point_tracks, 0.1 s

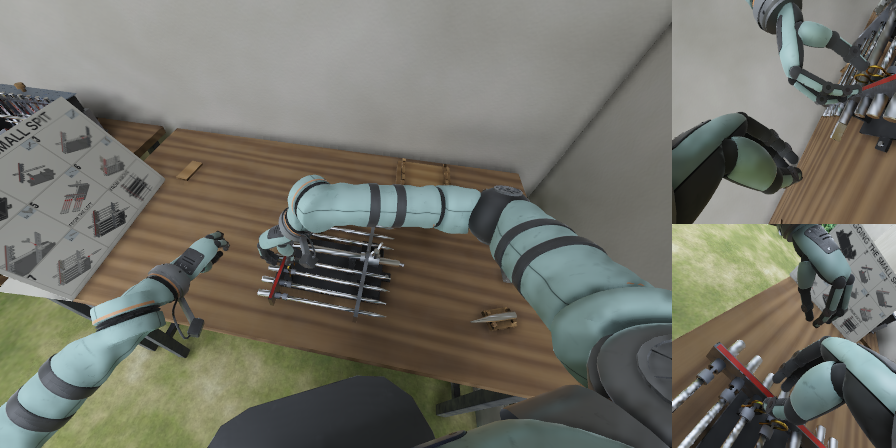R -117 79 576, 6 64 77, -98 -11 17, 18, tips 12 24 104, 17 55 106, 3 55 105. L -239 55 561, -1 1 100, -46 89 -2, 3, tips 13 -31 104, 18 -47 105, 3 -47 105. Base. Camera 614, 2 -63 -78
0: (265.3, 224.3, 0.483)
1: (288.5, 261.0, 0.573)
2: (271.8, 258.7, 0.579)
3: (0.012, 0.024, 0.104)
4: (0.017, 0.055, 0.106)
5: (0.003, 0.055, 0.105)
10: (189.5, 256.0, 0.441)
11: (217.2, 254.6, 0.561)
12: (222.5, 244.6, 0.561)
13: (0.013, -0.031, 0.104)
14: (0.018, -0.047, 0.105)
15: (0.003, -0.047, 0.105)
base: (0.000, 0.000, 0.000)

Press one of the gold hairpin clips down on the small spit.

0: (265.4, 225.5, 0.485)
1: (288.6, 262.0, 0.574)
2: (271.8, 259.6, 0.581)
3: (0.012, 0.024, 0.105)
10: (189.6, 255.9, 0.441)
11: (217.2, 254.7, 0.561)
12: (222.6, 244.5, 0.562)
13: (0.013, -0.031, 0.105)
15: (0.003, -0.048, 0.105)
